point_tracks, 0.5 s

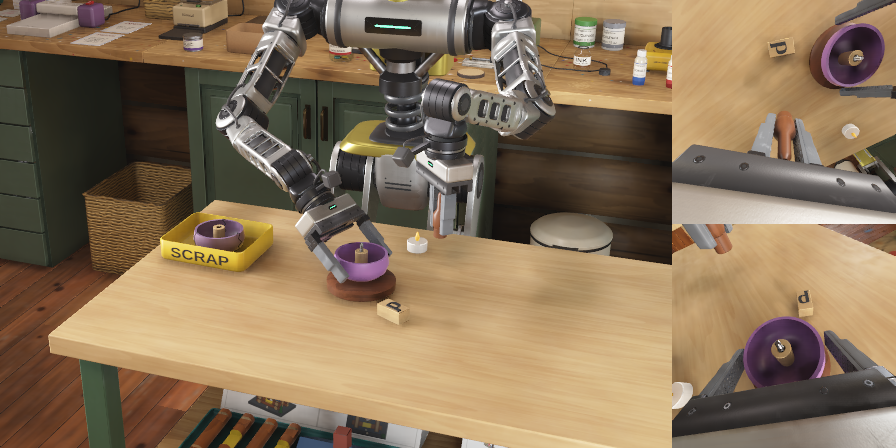R 47 67 1751, 60 77 -23, -65 30 -69, 107. L 173 -1 1672, 0 91 40, -36 -38 85, 25. Camera 815, 0 -92 -40
0: (320.5, 208.2, 1.778)
1: (385.2, 249.9, 1.795)
2: (338.1, 274.5, 1.707)
10: (443.6, 153.1, 1.624)
11: (434.6, 217.2, 1.691)
12: (446.9, 227.5, 1.653)

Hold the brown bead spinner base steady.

0: (309.5, 211.8, 1.800)
1: (377.0, 247.9, 1.806)
2: (331.0, 271.7, 1.720)
10: (408.9, 151.2, 1.644)
11: (402.6, 215.7, 1.707)
12: (411.5, 223.6, 1.677)
